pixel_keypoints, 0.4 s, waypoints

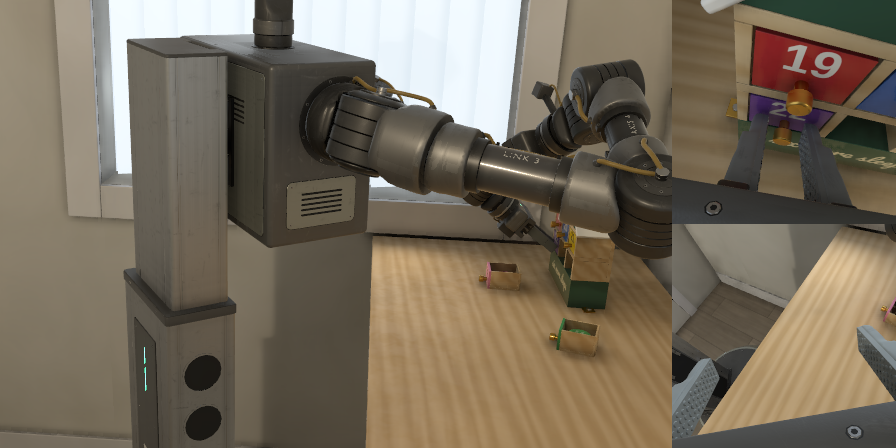R 276 -88 1417, -51 37 78, 79 -16 59, 110. L 468 42 1842, 77 61 17, -5 32 -95, 26. Base. Camera 693, 4 -95 -32

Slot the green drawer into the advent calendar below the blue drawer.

R711374501 L647482486690539483686527487 B500500499
